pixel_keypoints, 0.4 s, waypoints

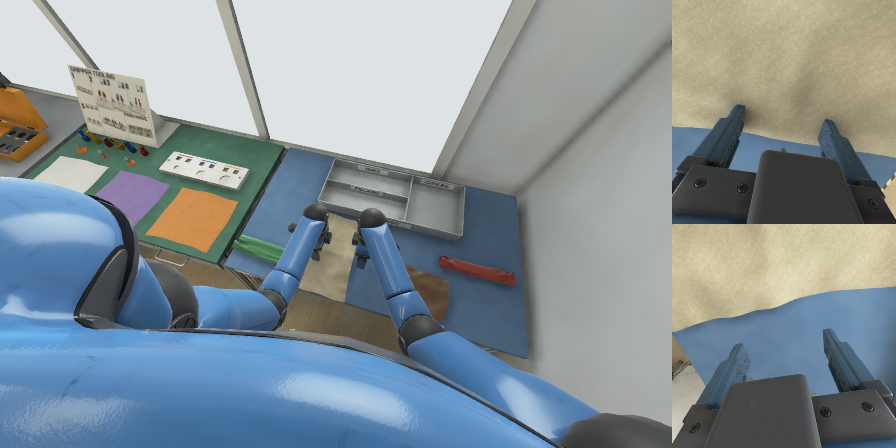R 99 106 903, 0 51 86, 29 -82 49, 85. L -61 89 975, 0 51 86, -29 82 -49, 85. Base. Camera 897, 0 -51 -86

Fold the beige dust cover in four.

R530520500 L475508505473549505481514504 B500500500
